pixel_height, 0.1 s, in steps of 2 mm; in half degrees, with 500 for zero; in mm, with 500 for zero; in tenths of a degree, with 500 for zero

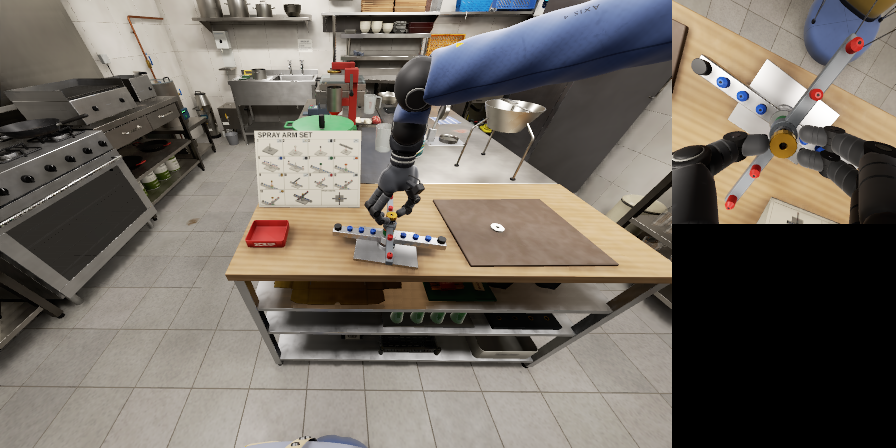R 165 428 526, 0 100 -1, -93 0 -37, 32, tips 0 -28 158, 15 26 160, -15 27 160. Base. Camera 1410, 0 65 76, 100 0 0

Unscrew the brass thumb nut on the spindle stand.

R390217491500547500499t500501500i500500500m500501500 B500500500
